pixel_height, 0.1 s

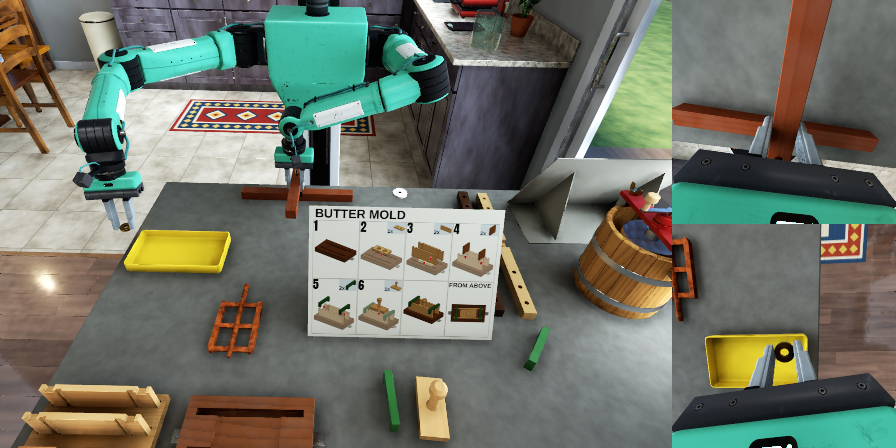R -486 619 703, 3 97 -25, -99 0 -14, 25. L -109 707 998, -1 100 0, -100 -1 2, 29. Base. Camera 787, 1 65 76, 100 -2 0

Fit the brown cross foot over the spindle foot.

R123223168500500500475 L295185076500500500471 B500500500
